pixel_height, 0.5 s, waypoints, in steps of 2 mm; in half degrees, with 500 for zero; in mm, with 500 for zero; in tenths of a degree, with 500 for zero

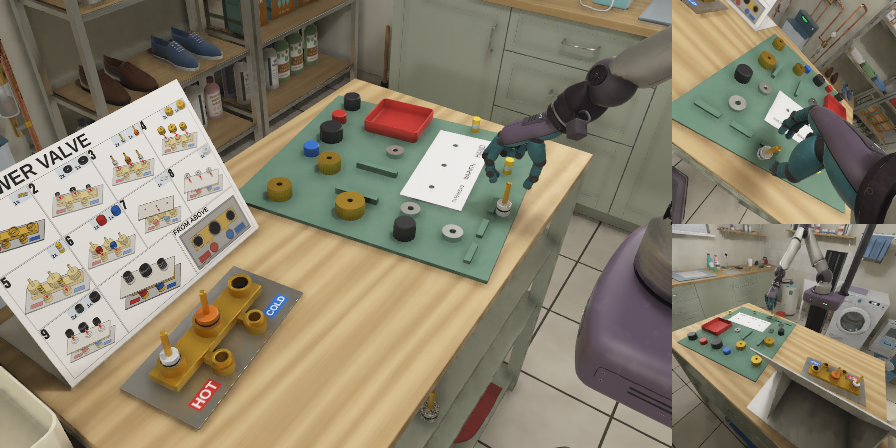R 318 624 875, 0 100 0, -90 0 43, 44, tips 15 17 125, 23 76 125, 6 76 125, -10 40 66, -21 39 59. Base. Camera 1577, 0 64 77, 100 0 0

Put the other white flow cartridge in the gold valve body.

R504201448500500500501t500500500i500500500m500500500r500500500l500500500 B500500500
